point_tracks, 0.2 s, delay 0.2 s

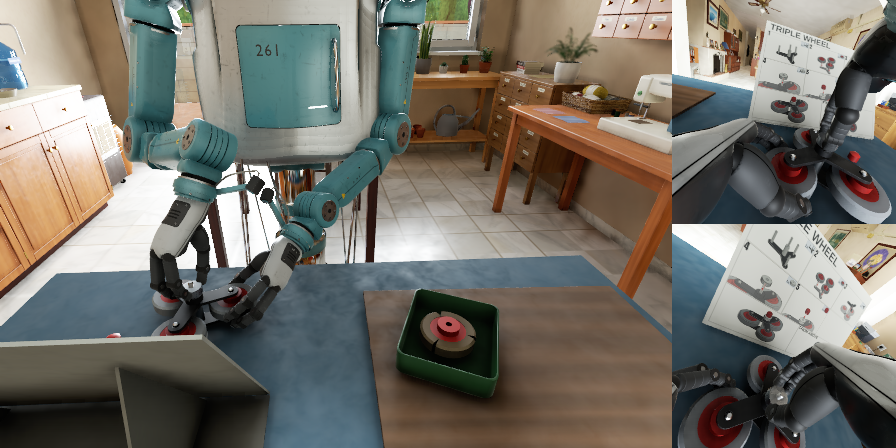R -230 97 571, 2 88 48, -46 43 -77, 22, tips 15 26 124, 24 63 125, 6 63 125. L -174 129 618, -79 60 10, -25 -47 84, 72, tips 15 -5 124, 24 -91 126, 6 -93 125. Base. Camera 437, -1 -88 -48
0: (171.7, 217.5, 0.514)
1: (199.5, 277.4, 0.588)
2: (178.8, 292.5, 0.555)
3: (0.015, 0.026, 0.124)
4: (0.024, 0.063, 0.125)
5: (0.006, 0.063, 0.125)
10: (287.8, 256.7, 0.606)
11: (232.9, 282.0, 0.657)
12: (233.7, 317.0, 0.580)
13: (0.015, -0.005, 0.124)
14: (0.024, -0.091, 0.126)
15: (0.006, -0.093, 0.125)
base: (0.000, 0.000, 0.000)

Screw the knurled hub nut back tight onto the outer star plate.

0: (171.9, 218.5, 0.515)
1: (196.0, 280.7, 0.583)
2: (182.1, 290.2, 0.562)
3: (0.017, 0.038, 0.121)
4: (0.023, 0.058, 0.123)
5: (0.006, 0.058, 0.123)
10: (287.8, 256.7, 0.606)
11: (232.9, 284.5, 0.650)
12: (233.7, 313.7, 0.586)
13: (0.017, -0.036, 0.120)
14: (0.023, -0.077, 0.126)
15: (0.006, -0.077, 0.124)
